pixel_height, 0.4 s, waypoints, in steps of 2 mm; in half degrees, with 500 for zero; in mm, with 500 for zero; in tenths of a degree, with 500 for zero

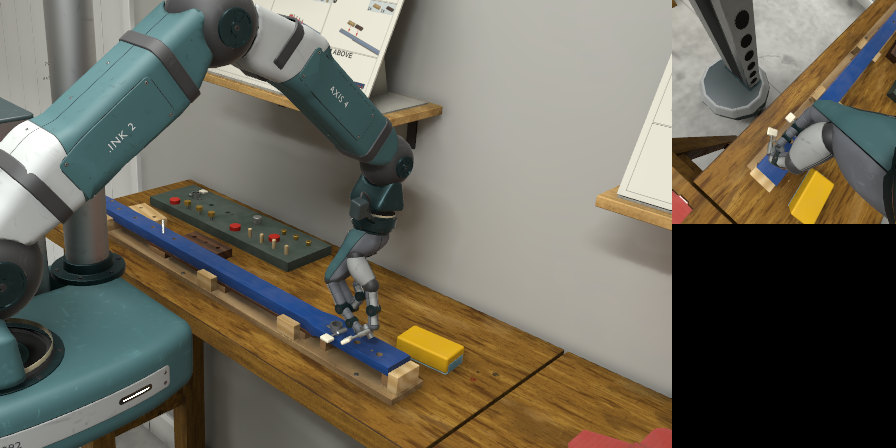R 71 578 995, 34 80 -50, -68 57 45, 5, tips 15 32 124, 15 60 126, 7 45 62. Base. Camera 1547, 2 39 92, 100 -5 0

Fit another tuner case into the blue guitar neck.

R362321482496433537495t502518493i503481493m500500500 B500500500
